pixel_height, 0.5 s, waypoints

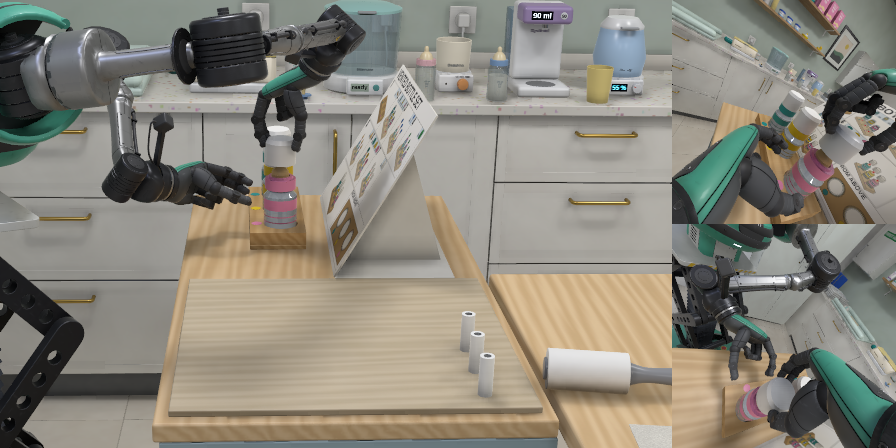R -82 464 1822, 0 100 0, -84 0 55, 44, tips 15 16 124, 24 75 125, 7 75 126, -10 42 56, -22 41 51. L -144 553 1814, 93 36 9, 9 0 -100, 66, tips 15 -6 124, 24 -87 126, 7 -88 125, -10 -40 66, -22 -39 59. Base. Camera 642, 1 32 95, 100 -2 0

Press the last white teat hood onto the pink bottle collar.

R280144170501500500485t501512499i499496500m500493499r500500500l500500500 L242191088t500500500i500500500m500500500r500500500l500500499 B500500500
